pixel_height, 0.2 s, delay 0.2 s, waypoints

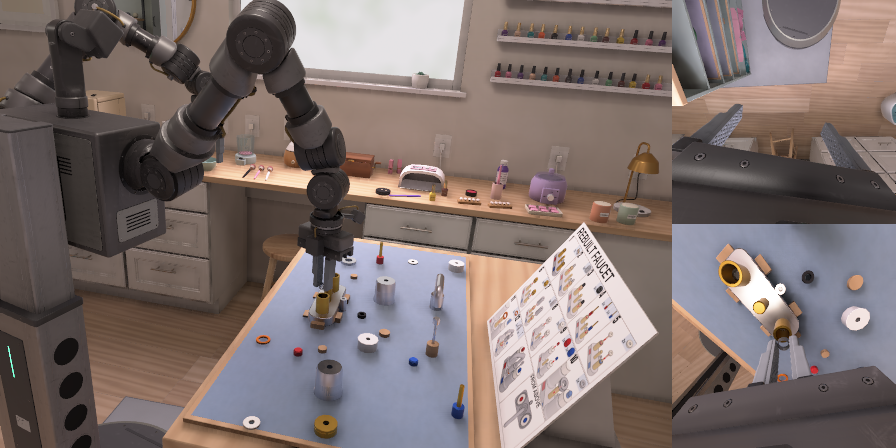R 4 518 990, 0 100 0, 79 0 -61, 16. L -370 401 1533, 0 100 0, -90 0 45, 110. Base. Camera 619, 2 36 93, 100 -6 0

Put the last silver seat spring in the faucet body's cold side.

R322282098501501500497 L202154219500500500500 B500500500
